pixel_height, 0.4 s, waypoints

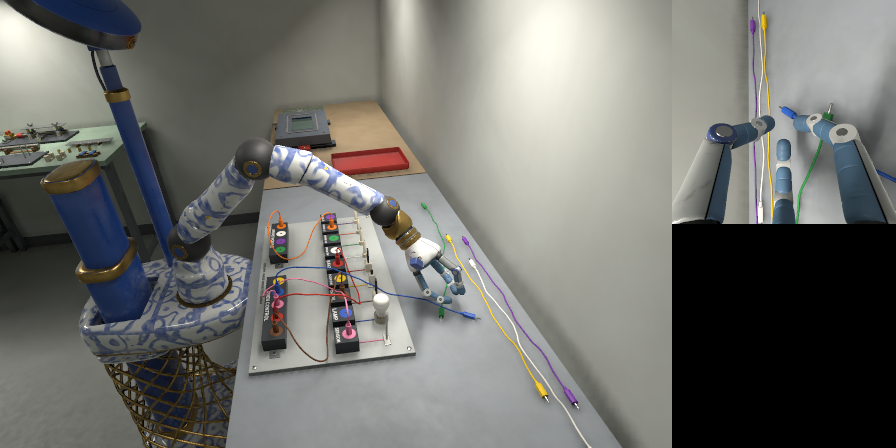R 231 645 719, 59 65 -49, -50 76 41, 26, tips 0 -21 147, 18 11 147, -18 10 147. Base. Camera 702, -4 52 85, 100 7 0

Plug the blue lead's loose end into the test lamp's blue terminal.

R466302045500500500499i500500500m500500500 B500500500
